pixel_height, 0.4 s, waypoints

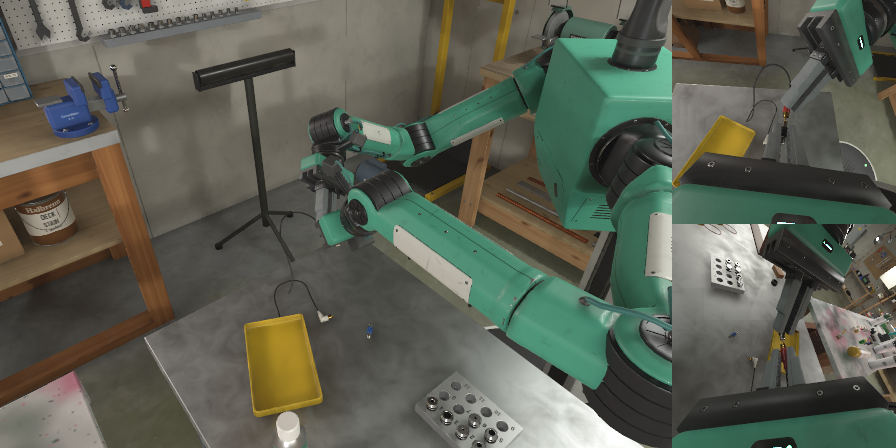R -26 544 718, -5 52 -85, -65 -67 -37, 9. L -7 540 669, -32 76 56, 86 -1 50, 9. Camera 750, 0 61 79, 100 1 0

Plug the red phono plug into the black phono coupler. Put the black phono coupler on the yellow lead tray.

R326223206500500500491 L334235210500500500491
